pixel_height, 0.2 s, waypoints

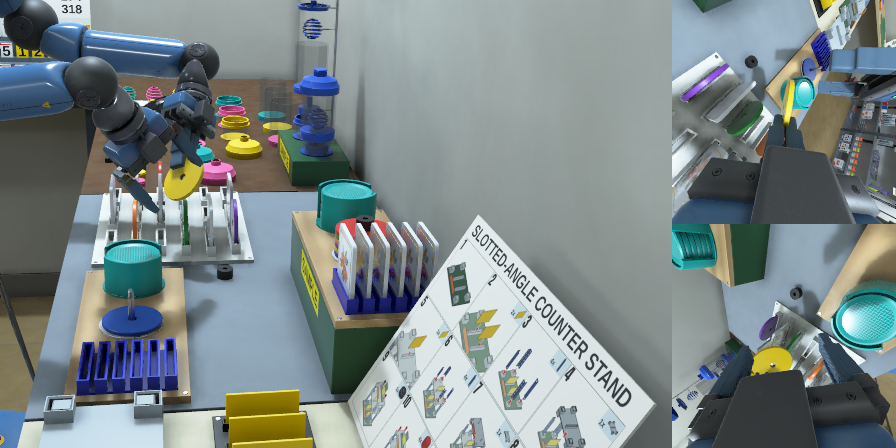R -241 462 1330, 43 79 44, -60 61 -52, 94. L -248 474 1462, -4 66 -75, -58 -63 -52, 7. Base. Camera 630, 2 37 93, 100 -5 0

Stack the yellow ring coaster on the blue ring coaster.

R178170176506490489500 L190168159494491509493 B500500500
